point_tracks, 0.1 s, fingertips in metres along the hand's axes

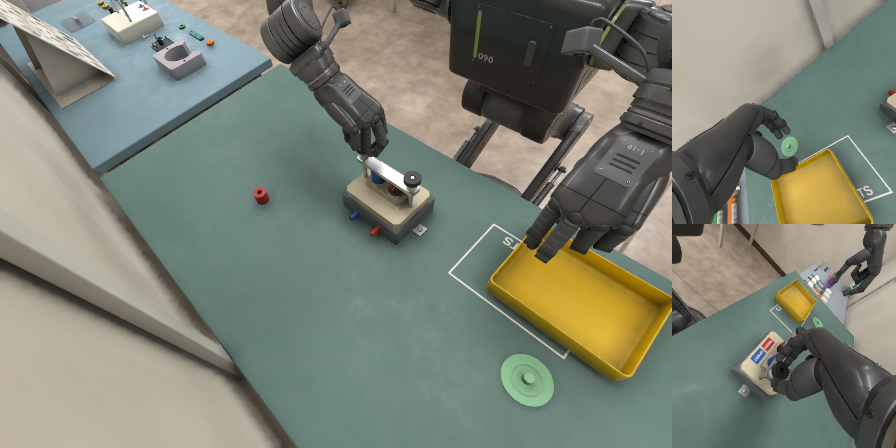R 52 -148 642, 13 54 83, 81 43 -41, 25, tips 16 25 125, 24 65 126, 6 66 125, -10 40 66, -22 39 59. L 266 9 424, 13 55 83, 72 -63 30, 37, tips 15 -21 124, 24 -73 125, 6 -73 125, -10 -40 66, -21 -39 60. Base. Camera 606, -13 -55 -83
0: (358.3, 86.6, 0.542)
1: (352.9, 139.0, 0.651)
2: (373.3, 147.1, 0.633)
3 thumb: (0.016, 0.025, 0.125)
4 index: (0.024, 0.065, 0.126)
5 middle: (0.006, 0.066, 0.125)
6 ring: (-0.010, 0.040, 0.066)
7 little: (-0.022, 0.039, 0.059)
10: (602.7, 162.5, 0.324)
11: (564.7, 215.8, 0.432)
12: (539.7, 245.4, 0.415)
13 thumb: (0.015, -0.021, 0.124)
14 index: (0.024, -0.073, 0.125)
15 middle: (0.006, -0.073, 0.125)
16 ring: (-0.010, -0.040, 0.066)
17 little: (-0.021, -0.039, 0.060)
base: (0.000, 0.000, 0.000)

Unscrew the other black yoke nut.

0: (358.3, 87.0, 0.542)
1: (355.6, 143.2, 0.644)
2: (370.2, 143.5, 0.639)
3 thumb: (0.016, 0.045, 0.120)
4 index: (0.023, 0.057, 0.123)
5 middle: (0.006, 0.057, 0.123)
6 ring: (-0.010, 0.040, 0.063)
7 little: (-0.021, 0.039, 0.056)
10: (602.2, 162.5, 0.324)
11: (564.3, 215.8, 0.432)
12: (539.3, 245.4, 0.415)
14 index: (0.024, -0.073, 0.126)
